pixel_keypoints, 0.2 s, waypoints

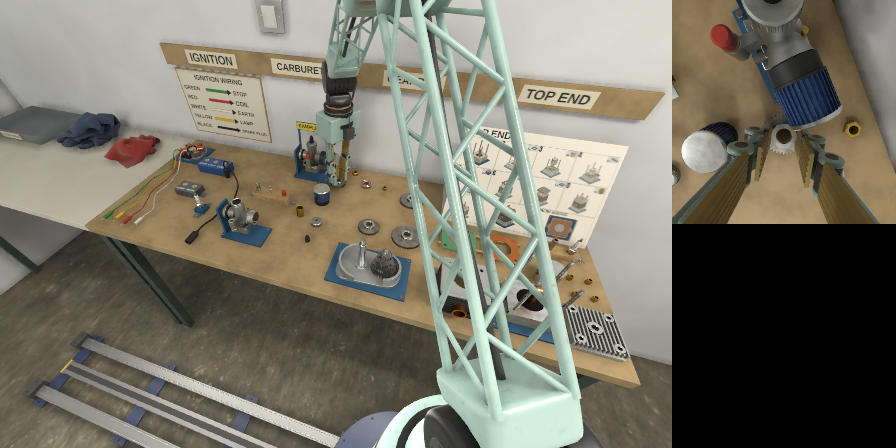R 7 -175 1040, 0 70 71, 77 -46 45, 34. Base. Camera 669, 0 -70 -71

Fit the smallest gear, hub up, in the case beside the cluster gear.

R512382410505433419516426416 B500500500
